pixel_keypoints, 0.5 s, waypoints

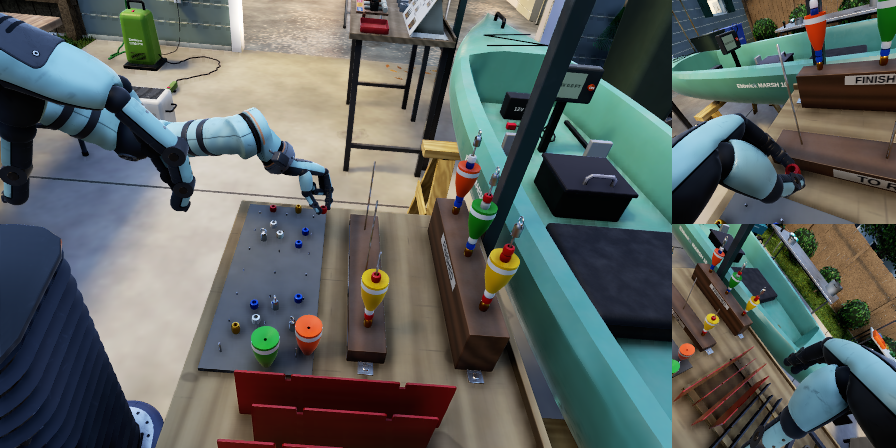R -153 -23 280, -8 77 63, 99 -3 16, 81, tips 13 -10 103, 18 89 104, 3 90 105. L -27 -34 859, 27 92 28, -74 38 -55, 3, tips 13 -29 104, 13 -51 105, 6 -38 53. Base. Camera 616, 7 -77 -63

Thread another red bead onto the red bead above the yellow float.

R196139498 L491384356503489359511485355t501490497i502510497m500500500 B500500500
